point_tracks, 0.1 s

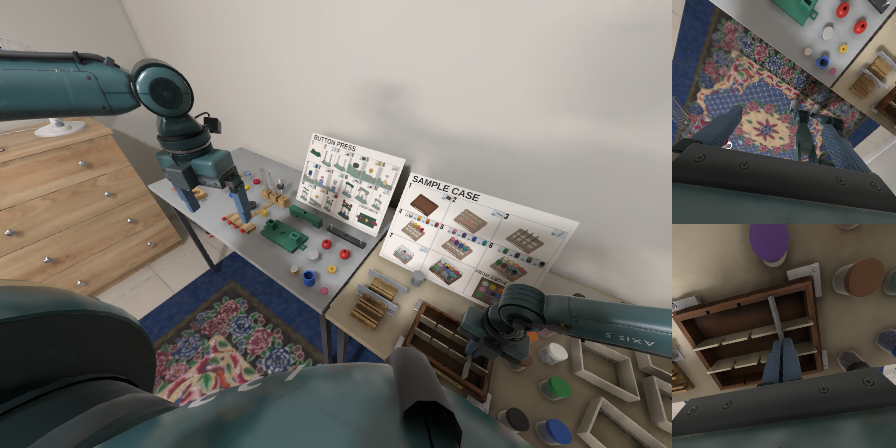R 320 296 525, 0 74 67, 81 40 -43, 2. L -230 -27 439, 0 73 68, 96 19 -20, 110. Base. Head 16 43. Camera 1406, 0 -73 -68
0: (496.6, 327.8, 0.444)
1: (466.7, 346.5, 0.529)
2: (476.7, 352.4, 0.520)
10: (191.1, 151.0, 0.358)
11: (247.0, 215.3, 0.426)
12: (190.2, 203.7, 0.452)
base: (0.000, 0.000, 0.000)
head: (0.281, 0.746)

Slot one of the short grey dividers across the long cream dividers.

0: (495.3, 328.8, 0.447)
1: (466.3, 347.4, 0.532)
2: (475.4, 352.9, 0.524)
